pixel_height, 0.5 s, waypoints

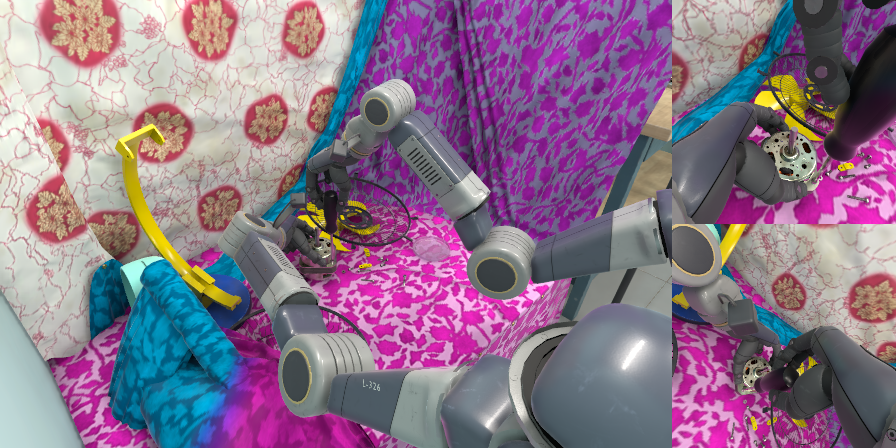R -19 482 726, 4 100 -1, -84 4 55, 22, tips 15 27 124, 24 64 125, 6 63 125, -10 43 56, -21 38 54. L -53 615 754, 62 77 18, 28 0 -96, 68, tips 16 -5 125, 24 -88 126, 6 -89 125, -10 -43 56, -22 -41 51. Camera 675, -1 59 81, 100 2 0

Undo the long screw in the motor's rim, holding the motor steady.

R329203193499379500485t502514496i499492498m500495498r500500499l501500500 L315248060500500500485t504458492i498521498m500522495r500501500l500500500
